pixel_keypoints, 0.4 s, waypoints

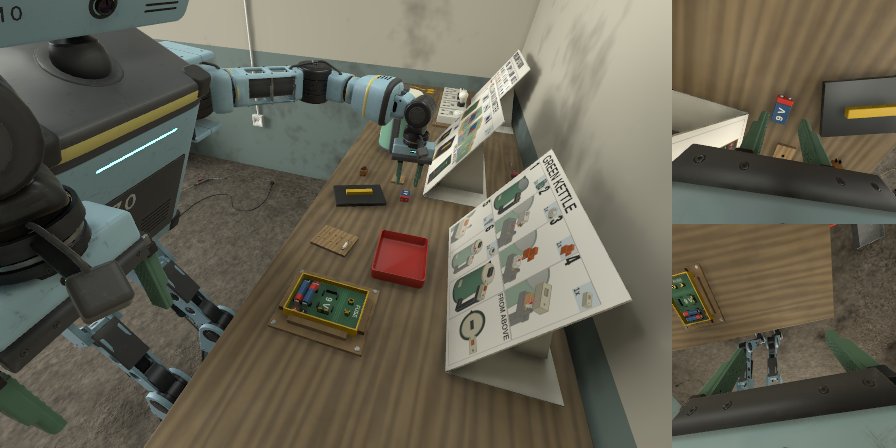R -201 111 290, -3 78 63, -31 59 -74, 110. L 211 -128 967, -4 78 63, -98 -16 14, 42. Base. Camera 560, 4 -78 -63

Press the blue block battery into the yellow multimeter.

R202539499 L576383513559436512580440512 B500500500
